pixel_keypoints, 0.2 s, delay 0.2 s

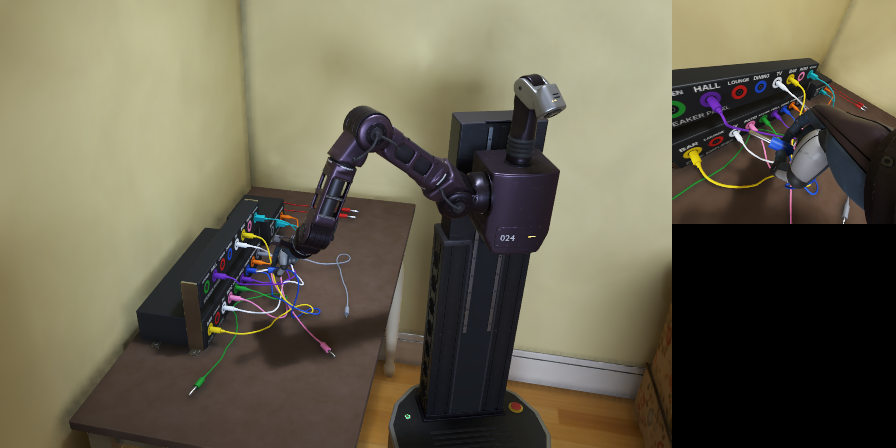R -154 121 1597, -42 84 35, -24 -47 85, 3, tips 15 27 90, 15 48 91, 6 38 52, -9 36 47, -18 35 42. Base. Camera 1054, 1 -88 -48

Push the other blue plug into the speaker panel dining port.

R452502524432558534434553530t501508497i502491495m500499501r500500500l500500501 B500500500
